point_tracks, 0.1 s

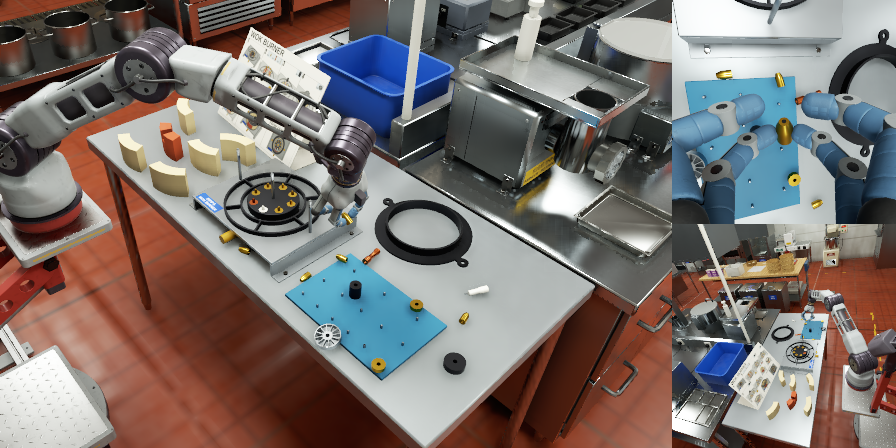R 12 -28 1273, -5 44 90, 74 -59 33, 25, tips 18 -21 131, 18 21 130, -18 14 147, -18 -14 147. Base. Camera 1012, 3 -76 -65
0: (344.3, 182.3, 1.165)
1: (332.9, 216.3, 1.266)
2: (348.3, 204.1, 1.281)
3: (0.018, -0.021, 0.131)
4: (0.018, 0.021, 0.130)
5: (-0.018, 0.014, 0.147)
6: (-0.018, -0.014, 0.147)
base: (0.000, 0.000, 0.000)

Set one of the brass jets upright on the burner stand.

0: (330.8, 180.1, 1.194)
1: (313.6, 202.5, 1.302)
2: (330.4, 192.3, 1.314)
4: (0.018, 0.021, 0.131)
5: (-0.018, 0.008, 0.145)
6: (-0.018, -0.007, 0.145)
